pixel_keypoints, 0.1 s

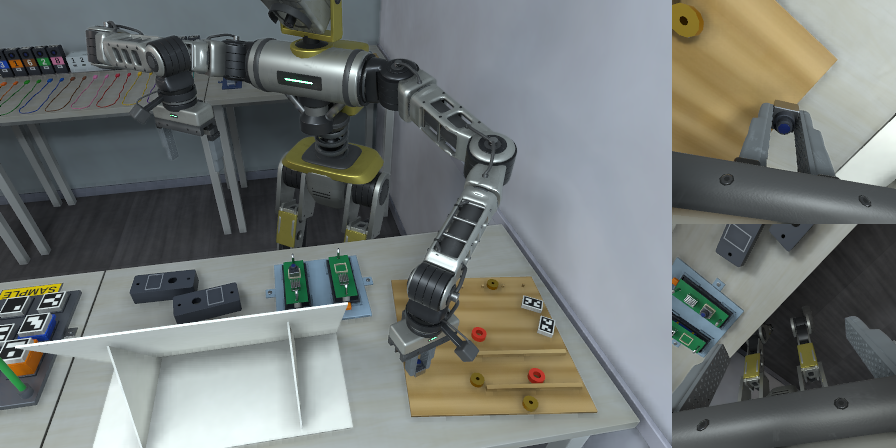R -292 -135 907, 2 77 63, -90 -25 34, 110. L 150 258 803, 2 78 63, -90 29 -33, 22. Base. Camera 772, -2 -77 -63

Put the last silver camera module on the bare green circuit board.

R345320500 L569606541558672541572665534 B500500500
